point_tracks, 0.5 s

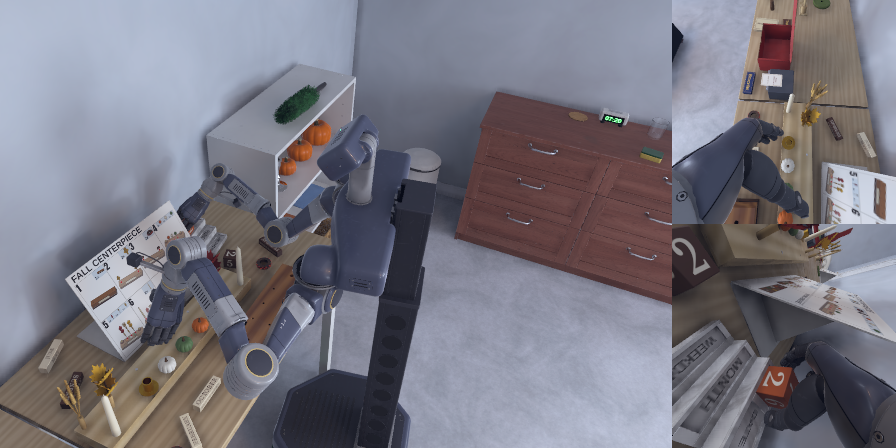R -536 10 1953, -60 50 62, -28 60 -75, 70, tips 15 4 125, 24 89 125, 7 89 126, -10 42 61, -22 40 56. L -452 223 1343, -50 28 82, 5 -94 35, 96, tips 15 12 123, 21 -106 124, 4 -106 125, -13 -107 122, -28 -104 102. Base. Camera 1355, 6 -78 -63
0: (198.9, 208.1, 1.878)
1: (189.9, 218.2, 1.987)
2: (177.6, 233.5, 1.919)
3: (0.015, 0.004, 0.125)
4: (0.024, 0.089, 0.125)
5: (0.007, 0.089, 0.126)
6: (-0.010, 0.042, 0.061)
7: (-0.022, 0.040, 0.056)
10: (161.1, 307.1, 1.244)
11: (153.5, 291.4, 1.363)
12: (145.4, 338.7, 1.322)
13: (0.015, 0.012, 0.123)
14: (0.021, -0.106, 0.124)
15: (0.004, -0.106, 0.125)
16: (-0.013, -0.107, 0.122)
17: (-0.028, -0.104, 0.102)
base: (0.000, 0.000, 0.000)

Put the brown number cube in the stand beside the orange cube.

0: (201.5, 194.4, 1.853)
1: (192.1, 205.2, 1.962)
2: (179.7, 220.4, 1.894)
3: (0.015, 0.003, 0.124)
4: (0.024, 0.090, 0.125)
6: (-0.010, 0.040, 0.066)
7: (-0.022, 0.040, 0.058)
10: (161.1, 307.1, 1.244)
11: (153.5, 291.3, 1.363)
12: (145.4, 338.6, 1.323)
